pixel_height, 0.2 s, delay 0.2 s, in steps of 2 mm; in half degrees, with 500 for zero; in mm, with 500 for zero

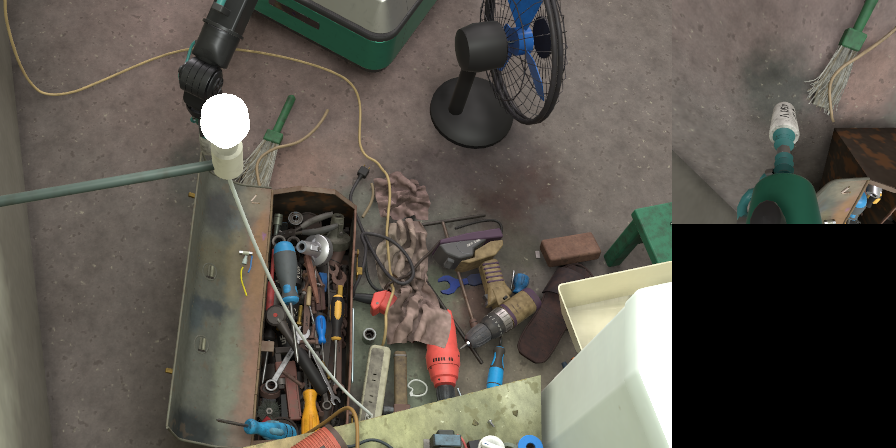R -150 1588 1005, 0 100 0, 98 0 19, 0. Camera 1757, 7 89 45, 100 -7 0

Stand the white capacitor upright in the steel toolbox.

R245130109
